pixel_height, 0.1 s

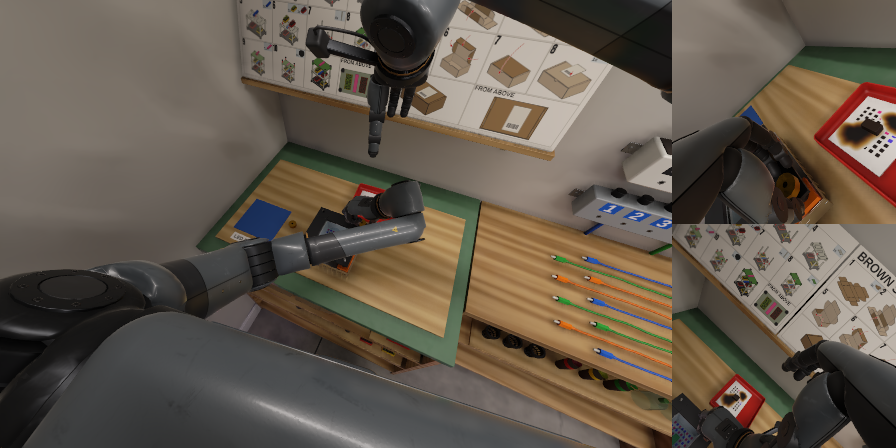R 77 258 378, 0 100 0, 27 0 96, 96, tips 17 -13 122, 29 106 123, 6 107 125, -18 107 121. L 77 610 420, 1 100 0, 82 -1 -57, 35, tips 17 -21 124, 26 -72 125, 6 -72 124, -13 -40 67. Base. Head 16 56. Camera 711, 0 83 56, 100 0 0

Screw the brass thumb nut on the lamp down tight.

R379126453 L361220101500500500499t500500500i500500500r500500500 B500500500
